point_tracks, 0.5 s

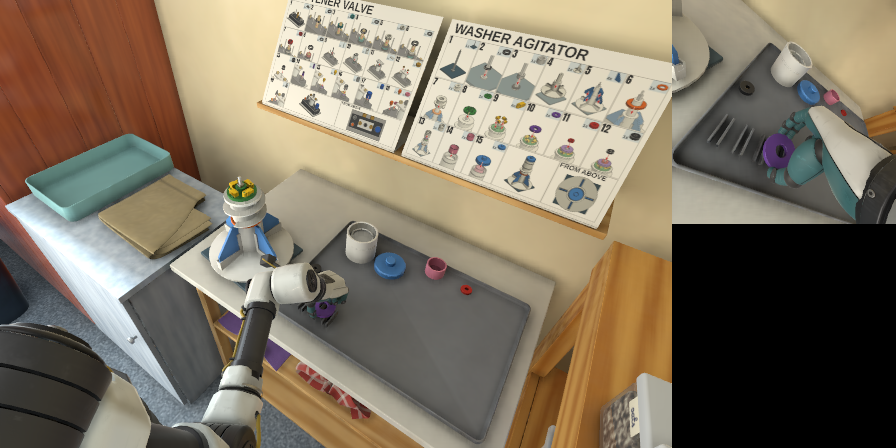R -30 195 913, -4 73 68, 63 -51 58, 53, tips 15 10 124, 24 78 125, 6 79 125, -10 40 61, -21 40 55. Base. Camera 820, 3 -73 -68
0: (323.5, 271.3, 0.831)
1: (312.7, 312.5, 0.891)
2: (332.2, 293.4, 0.934)
3: (0.015, 0.010, 0.124)
4: (0.024, 0.078, 0.125)
5: (0.006, 0.079, 0.125)
6: (-0.010, 0.040, 0.061)
7: (-0.021, 0.040, 0.055)
base: (0.000, 0.000, 0.000)

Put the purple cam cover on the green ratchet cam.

0: (323.6, 267.4, 0.823)
1: (314.7, 307.3, 0.887)
2: (330.4, 292.1, 0.922)
3: (0.015, 0.016, 0.124)
4: (0.023, 0.075, 0.125)
5: (0.006, 0.075, 0.124)
6: (-0.010, 0.041, 0.060)
7: (-0.021, 0.041, 0.053)
base: (0.000, 0.000, -0.001)
